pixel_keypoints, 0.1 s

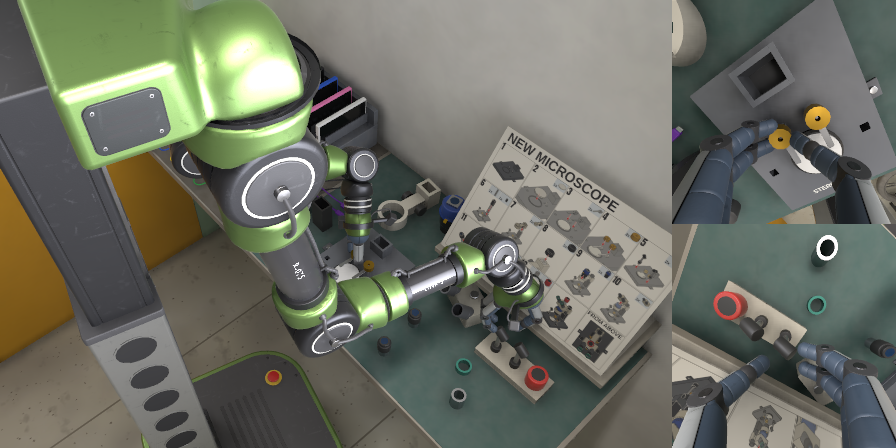R 338 198 1309, 1 63 78, -98 -14 12, 30, tips 0 -24 146, 12 23 147, -12 23 146. L 47 68 1518, 0 62 78, 5 78 -62, 13, tips 0 14 144, 12 -15 146, -12 -16 146. Base. Camera 1991, 0 -63 -78

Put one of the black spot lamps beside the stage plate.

R680598500680650500657644500t500500500i500501500m500500500 L521493500520547502520537497t500480490i500518492m500518492 B500500500
